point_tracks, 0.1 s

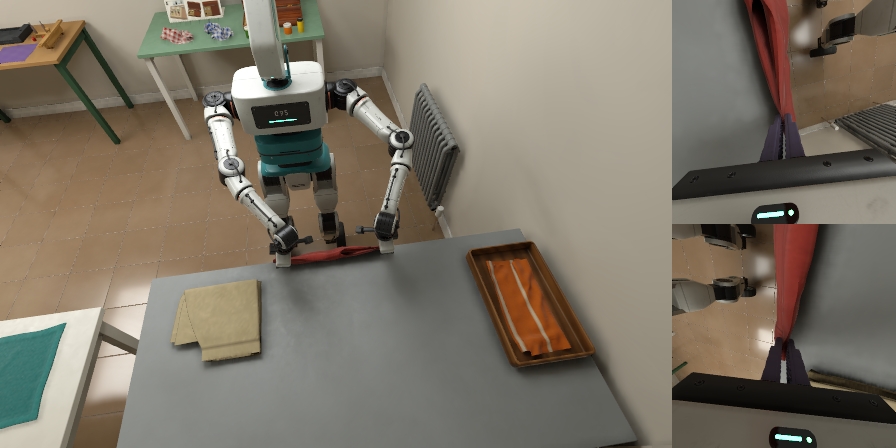R -219 140 1253, -24 38 89, 10 92 -37, 9. L 185 88 1267, 11 35 93, -10 -93 36, 5. Base. Camera 1143, -4 -57 -82
0: (281.2, 249.6, 1.146)
1: (278.1, 255.7, 1.259)
2: (278.3, 262.9, 1.248)
10: (383.4, 236.0, 1.156)
11: (382.2, 242.6, 1.272)
12: (383.2, 248.8, 1.263)
base: (0.000, 0.000, 0.000)

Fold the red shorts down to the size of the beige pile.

0: (281.1, 250.4, 1.146)
1: (278.0, 256.9, 1.257)
2: (278.2, 263.0, 1.248)
10: (383.5, 236.8, 1.156)
11: (382.3, 243.1, 1.272)
12: (383.4, 249.6, 1.262)
base: (0.032, 0.000, 0.002)
